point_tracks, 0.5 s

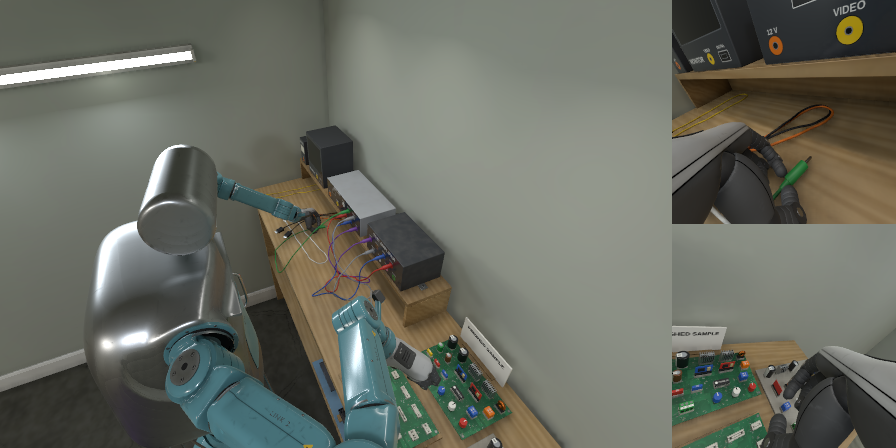R 162 321 743, 15 65 75, 85 30 -43, 11, tips 17 28 106, 18 66 108, 7 43 74. L -73 22 1464, 47 74 48, -20 62 -76, 6, tips 19 -32 106, 19 -61 108, 7 -45 63. Base. Camera 1743, -4 -78 -62
0: (412.1, 353.5, 0.653)
1: (404.4, 371.0, 0.750)
2: (418.3, 378.1, 0.736)
3: (0.017, 0.028, 0.106)
4: (0.018, 0.066, 0.108)
5: (0.007, 0.043, 0.074)
10: (302.8, 206.4, 1.407)
11: (316.8, 230.2, 1.455)
12: (318.3, 226.3, 1.474)
13: (0.019, -0.032, 0.106)
14: (0.019, -0.061, 0.108)
15: (0.007, -0.045, 0.063)
base: (0.000, 0.000, 0.000)

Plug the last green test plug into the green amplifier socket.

0: (412.2, 353.5, 0.654)
1: (404.4, 370.9, 0.750)
2: (418.5, 378.2, 0.736)
5: (0.007, 0.043, 0.073)
10: (299.6, 208.9, 1.417)
11: (317.6, 230.7, 1.457)
12: (318.7, 227.7, 1.472)
13: (0.018, -0.037, 0.106)
14: (0.019, -0.056, 0.108)
15: (0.007, -0.044, 0.074)
